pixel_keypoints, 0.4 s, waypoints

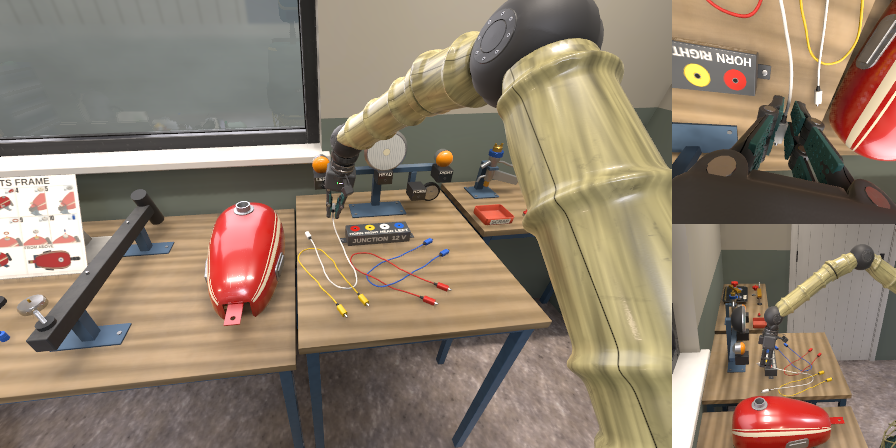R -7 -46 917, -16 72 67, -99 -14 -9, 13. Camera 592, 0 -82 -57

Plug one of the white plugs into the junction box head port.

R517439475507480489501475495
